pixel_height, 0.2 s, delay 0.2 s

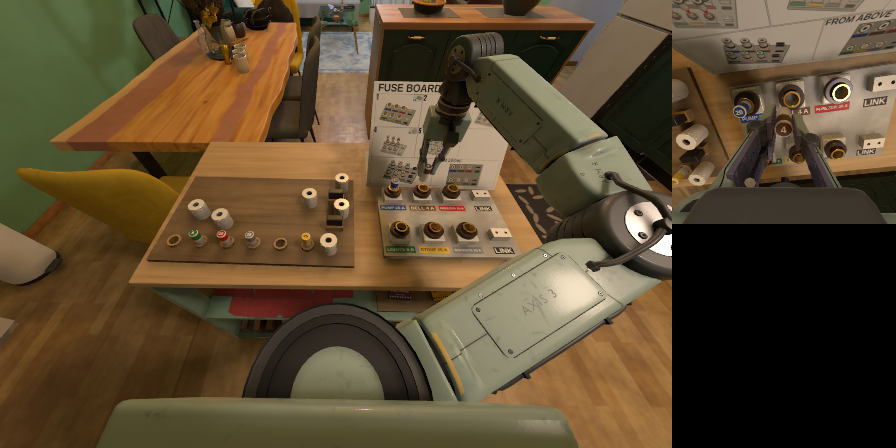R 245 395 484, -1 100 0, 99 0 -16, 20. Base. Head 1 53. Camera 538, 0 80 60, 100 0 0

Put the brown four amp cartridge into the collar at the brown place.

R429172116500500499495 B500500500
